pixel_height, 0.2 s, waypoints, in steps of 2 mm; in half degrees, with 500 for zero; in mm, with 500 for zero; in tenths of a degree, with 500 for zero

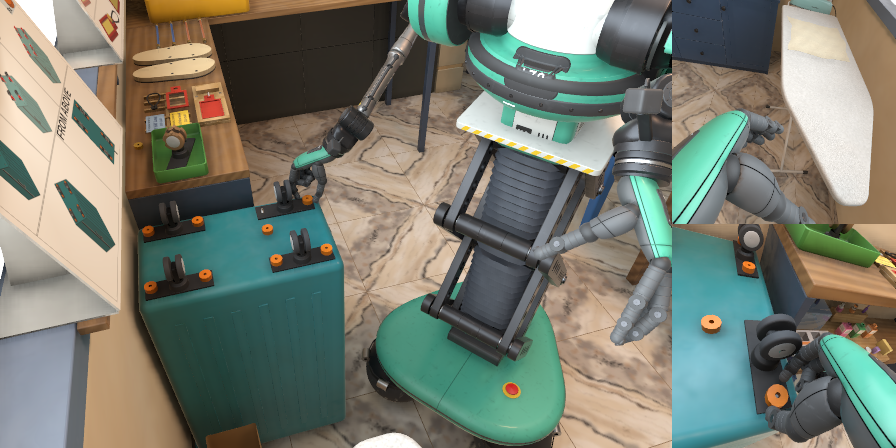R -87 834 999, -8 97 -24, -95 0 30, 18, tips 15 24 124, 15 70 125, 7 43 74, -10 40 66, -21 39 60. L 261 458 381, -67 70 -23, -51 -21 84, 96, tips 15 12 123, 21 -106 124, 4 -106 125, -13 -107 122, -28 -104 102. Base. Camera 1568, -1 68 73, 100 2 0

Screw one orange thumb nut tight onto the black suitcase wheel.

R305196366500497500496t500504500i499497500m500500500r500500500l500501499 L580290555 B500500500
